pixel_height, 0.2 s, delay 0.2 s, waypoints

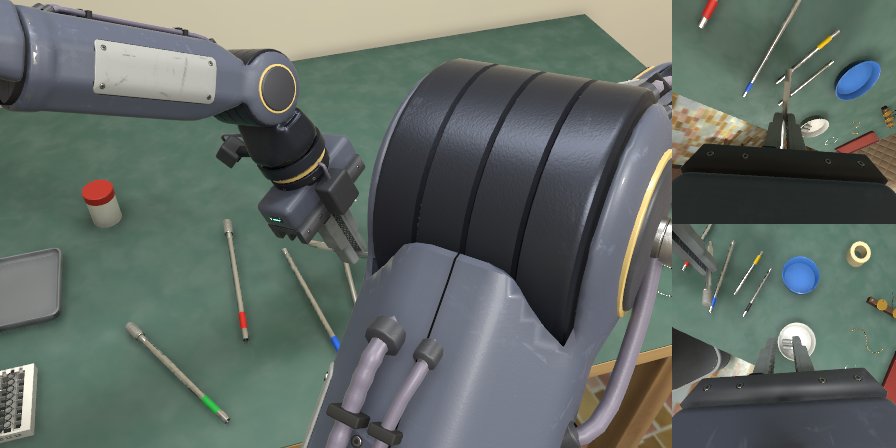R 187 500 490, -23 90 38, 69 -12 71, 24. L 5 537 507, 40 92 -4, 54 -20 82, 7. Camera 655, -1 70 71, 100 2 0

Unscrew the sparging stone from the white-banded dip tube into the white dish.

R516215192469565569500 L385227137485473484493
